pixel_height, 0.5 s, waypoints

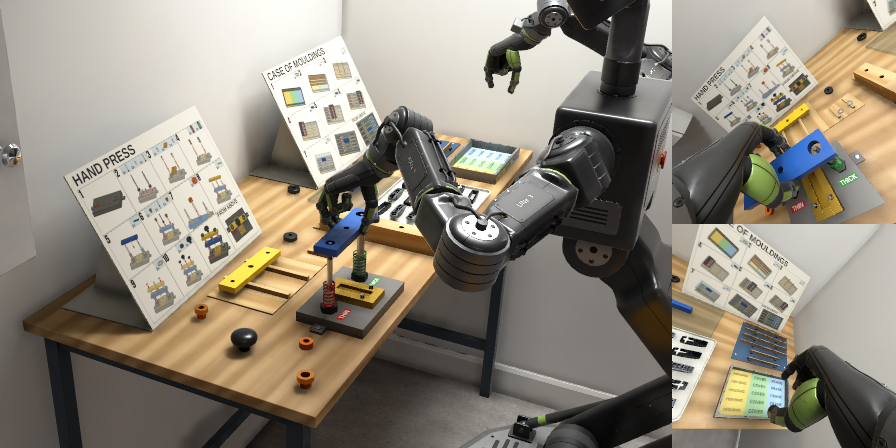R 408 597 2027, 0 100 -1, -69 0 72, 27, tips 15 18 125, 15 75 126, 7 44 74, -10 40 66, -21 39 60. L 38 672 1397, 0 100 -4, 91 -1 -42, 38, tips 15 -21 124, 24 -74 125, 6 -74 125, -10 -42 56, -22 -41 51. Base. Camera 828, 1 43 90, 100 -2 0

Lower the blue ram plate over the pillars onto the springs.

R500084232500500500501t501500500i500500500m499500499r500500499l501500499 L348230144500500500485t503470491i498515497m500515496r500500500l501500501 B500500500
